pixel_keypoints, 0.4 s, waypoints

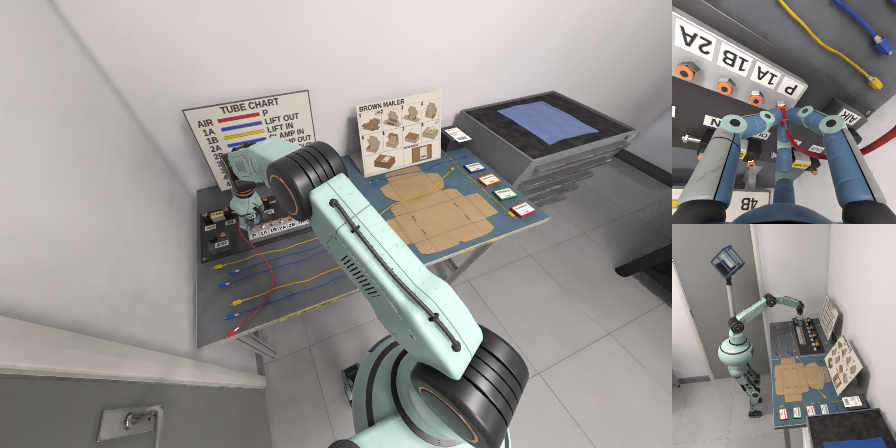R -307 -1 801, -16 64 75, -92 17 -34, 6, tips 0 -11 146, 10 5 146, -9 6 146. Base. Head -20 53. Camera 709, 0 -60 -80

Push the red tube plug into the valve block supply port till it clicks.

R408460494421495500406499489t500488501i511506501m489506500
